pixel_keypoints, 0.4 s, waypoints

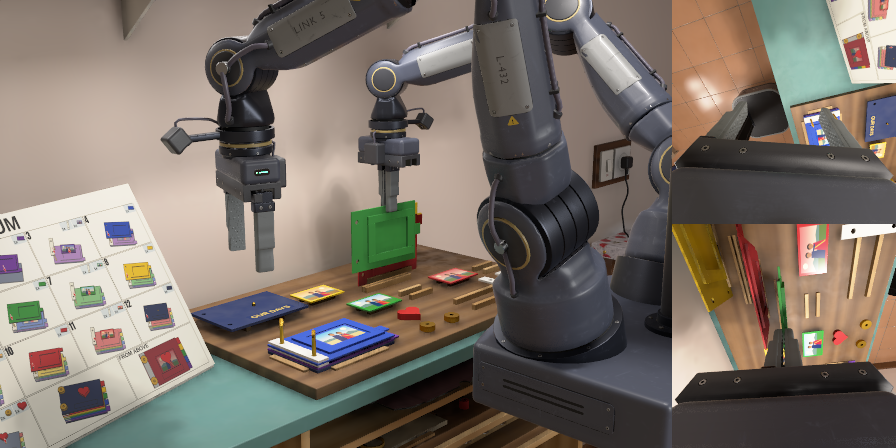R 95 -35 1610, 2 98 20, 67 13 -73, 2. L -105 33 1096, 2 97 24, -40 -21 89, 96. Base. Camera 519, -2 -97 -24

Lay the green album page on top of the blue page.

R535355493539455464544452465 L415391513406516514432551514 B500500500
